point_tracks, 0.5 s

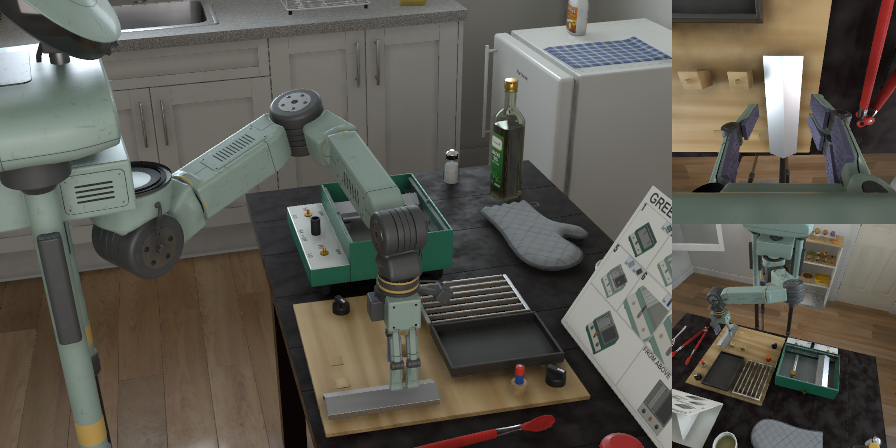R 100 228 1441, 3 89 45, 18 44 -88, 64. Base. Camera 939, -4 -89 -45
0: (397.4, 301.1, 1.387)
1: (391.3, 349.8, 1.479)
2: (403.8, 380.2, 1.404)
base: (0.000, 0.000, 0.000)

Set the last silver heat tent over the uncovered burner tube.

0: (380.0, 314.6, 1.394)
1: (375.1, 362.3, 1.486)
2: (386.5, 393.2, 1.411)
